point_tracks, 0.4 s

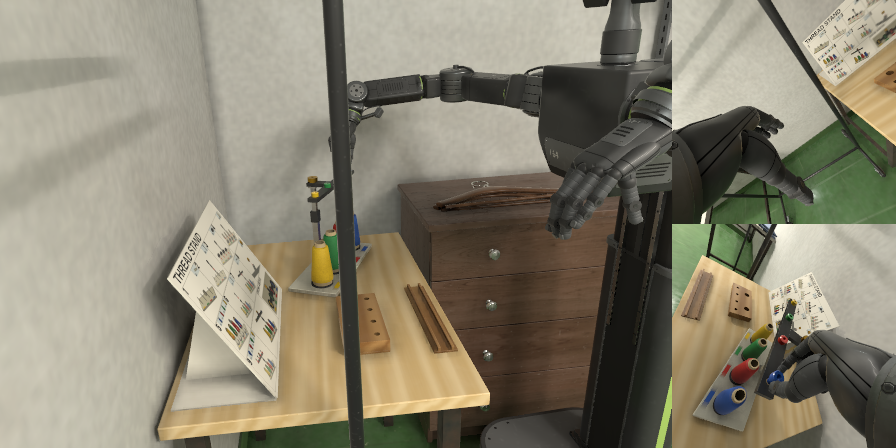R 31 -175 1386, 6 94 34, -50 33 -80, 6, tips 13 25 105, 13 51 106, 5 38 56, -8 35 50, -18 34 45. L 296 -4 552, 6 93 35, 99 -11 11, 81, tips 13 10 103, 18 -89 104, 3 -90 105, -11 -90 102, -24 -88 86. Base. Camera 605, -6 -93 -35
0: (343.4, 119.6, 1.345)
1: (348.0, 160.9, 1.397)
2: (343.6, 162.9, 1.376)
3: (0.013, 0.025, 0.105)
4: (0.013, 0.051, 0.106)
5: (0.005, 0.038, 0.056)
6: (-0.008, 0.035, 0.050)
7: (-0.018, 0.034, 0.045)
10: (609.0, 113.2, 0.510)
11: (634.7, 215.0, 0.558)
12: (553.0, 224.2, 0.547)
13: (0.013, 0.010, 0.103)
14: (0.018, -0.089, 0.104)
15: (0.003, -0.090, 0.105)
16: (-0.011, -0.090, 0.102)
17: (-0.024, -0.088, 0.086)
base: (0.000, 0.000, 0.000)

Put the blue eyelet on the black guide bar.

0: (343.9, 124.3, 1.350)
1: (347.8, 165.5, 1.399)
2: (344.5, 167.1, 1.383)
3: (0.014, 0.033, 0.103)
4: (0.014, 0.043, 0.103)
5: (0.005, 0.037, 0.056)
7: (-0.017, 0.034, 0.046)
10: (609.0, 113.1, 0.510)
11: (634.8, 214.9, 0.558)
12: (553.1, 224.2, 0.547)
